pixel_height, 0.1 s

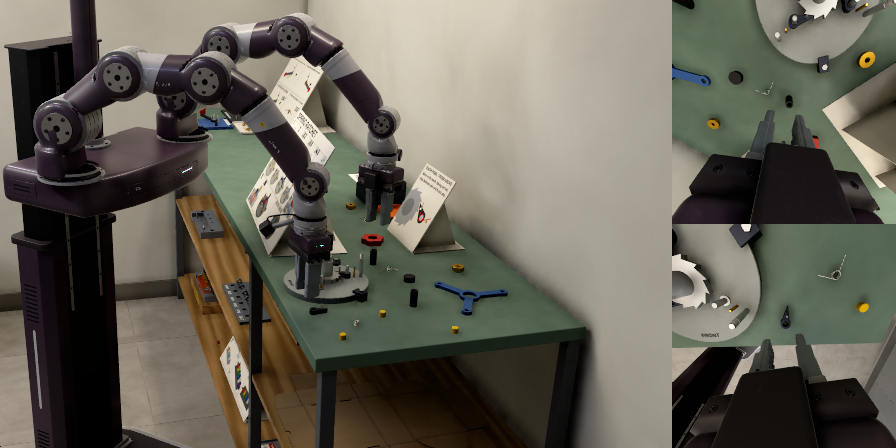R -30 696 1550, -1 100 0, 45 1 -89, 33. L 123 635 1815, 0 100 -1, -80 1 60, 27. Base. Camera 756, 1 34 94, 100 -4 0

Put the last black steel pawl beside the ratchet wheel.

R310292046500497499500 L379213110501451500500
